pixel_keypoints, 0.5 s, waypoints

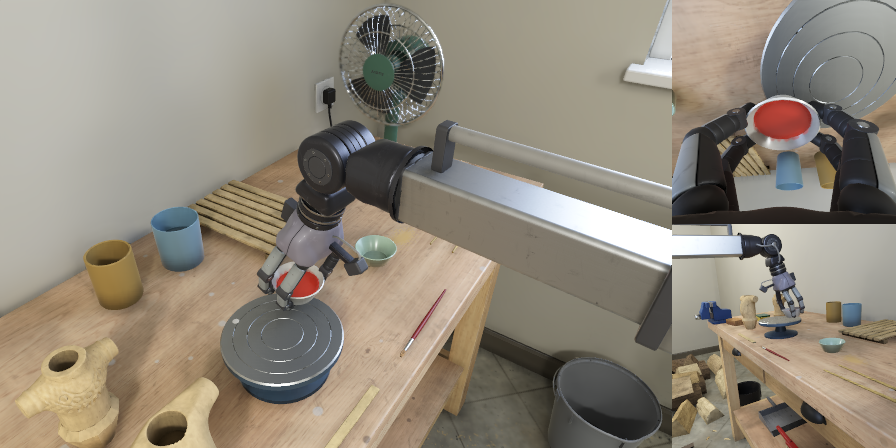R -61 89 721, -26 68 69, -64 42 -65, 54, tips 19 -37 146, 18 33 146, -18 34 146, -18 -36 146. Camera 1463, 1 -83 -56

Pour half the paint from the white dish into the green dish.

R531462600523529579499550602t500505499i500490498m500490498r500511498
